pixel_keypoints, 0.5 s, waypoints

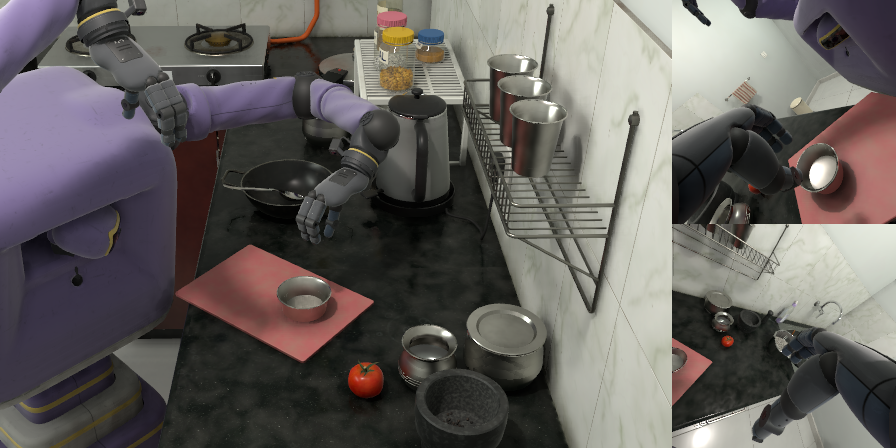R -247 -136 1090, 0 84 54, 72 37 -58, 83, tips 17 -11 104, 26 92 107, 7 92 107. L -26 13 1387, -17 93 31, 59 -16 80, 32, tips 16 -16 106, 26 -64 106, 7 -64 106. Camera 896, 0 -84 -53

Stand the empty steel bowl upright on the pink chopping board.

R304217500293330500338364500 L496400495492498494475504496t500500500i500500500m500499500
